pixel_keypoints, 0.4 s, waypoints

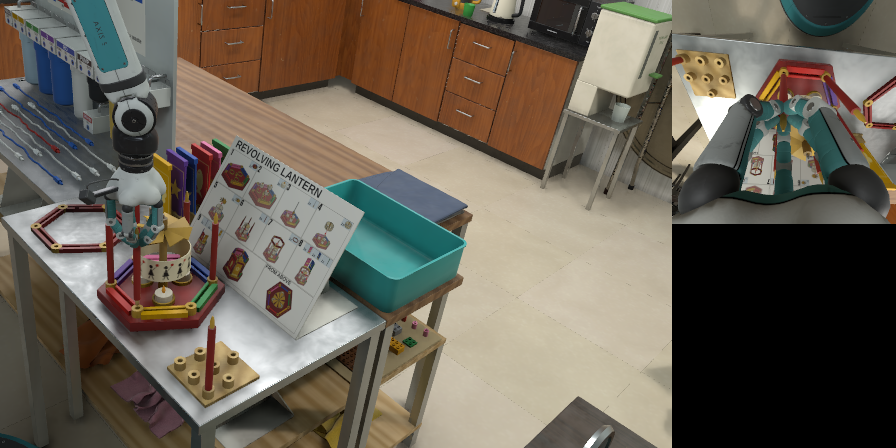R -375 25 1253, -14 86 50, 7 -49 87, 8, tips 0 -12 146, 11 -4 146, 7 9 146, -7 9 146, -12 -4 146. Base. Camera 1715, 14 -85 -50

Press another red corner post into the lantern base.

R302440504300528506304519502t500517489i476506483m486481483r514480483l523506484 B500500500
